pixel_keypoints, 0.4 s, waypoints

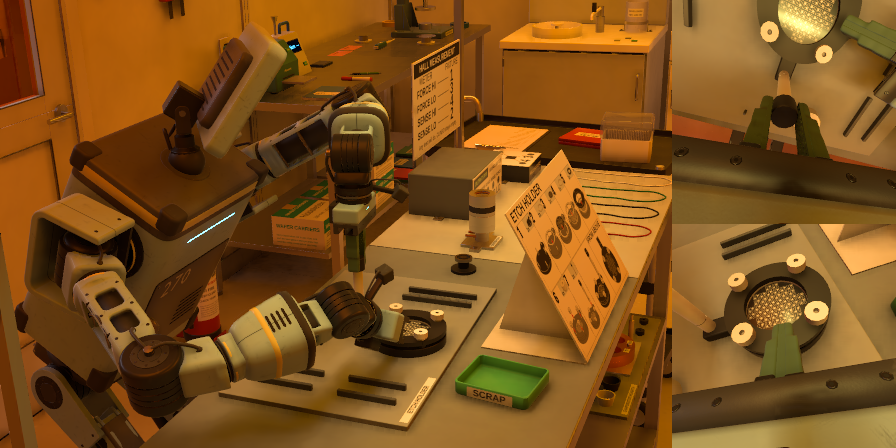R 107 193 1733, 47 26 84, 85 13 -51, 0. L 39 70 1794, 5 94 34, -33 33 -88, 25. Base. Camera 832, -5 -94 -34

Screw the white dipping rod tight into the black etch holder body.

R530647502554664502563667502 L518463500511558508531553492 B500500500
